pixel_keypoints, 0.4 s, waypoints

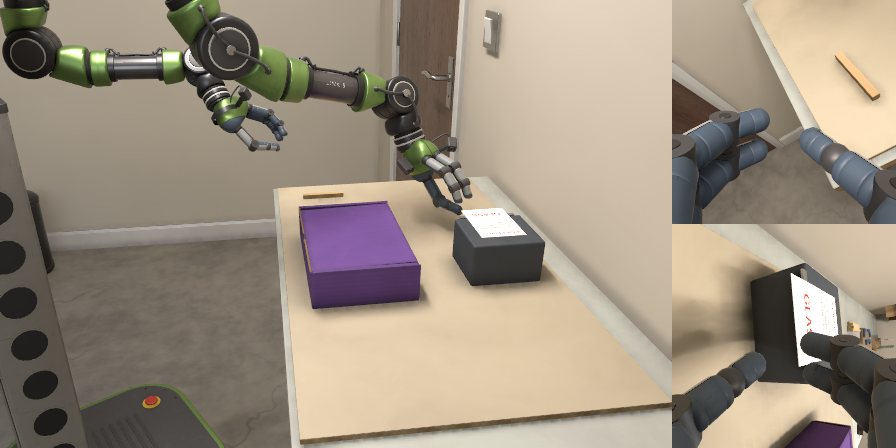R 226 -44 1128, 52 71 -47, 5 -58 -82, 24, tips 0 -21 146, 12 19 147, -12 20 147. L -137 -193 1394, 84 47 28, -26 79 -55, 20, tips 0 19 146, 12 -18 147, -12 -18 146. Base. Camera 1389, -2 -91 -42

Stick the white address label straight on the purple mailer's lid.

R599408478636482473641465480t500505500i500495500m500495500 L393332500438380501442365499t500500500i500500500m500500500 B500500500
